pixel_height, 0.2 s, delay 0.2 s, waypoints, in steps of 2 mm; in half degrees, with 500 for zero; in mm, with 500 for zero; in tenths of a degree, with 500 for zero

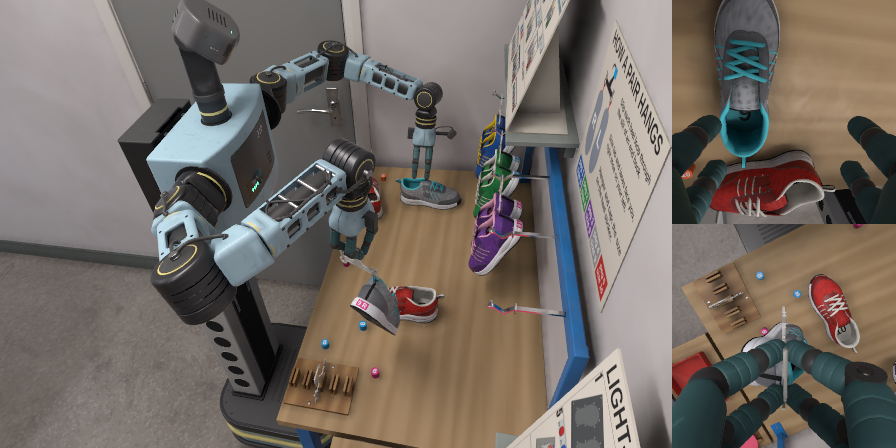R -43 680 667, -5 99 9, 62 -5 79, 0, tips 19 -5 131, 19 7 130, -19 7 130, -19 -6 130. L 159 899 1205, -11 98 -17, -15 -19 -97, 88, tips 19 52 131, 19 -52 131, -19 -52 131, -19 52 131. Base. Camera 1835, -8 67 73, 99 12 0

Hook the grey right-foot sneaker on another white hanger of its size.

R356258578500501499500t500523486i499462467m499463470r499533477 L423165459519513492500t500500499i500500500m500499500r500500500 B501500500
